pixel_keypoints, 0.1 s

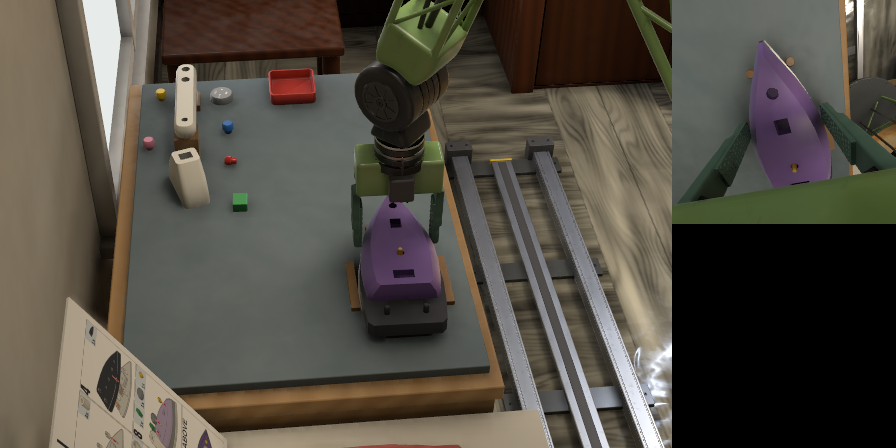R 81 15 1509, 0 76 65, 100 -5 5, 92. Base. Camera 1054, 0 -76 -65

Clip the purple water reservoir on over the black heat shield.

R561419504520526504596521504 B500500500
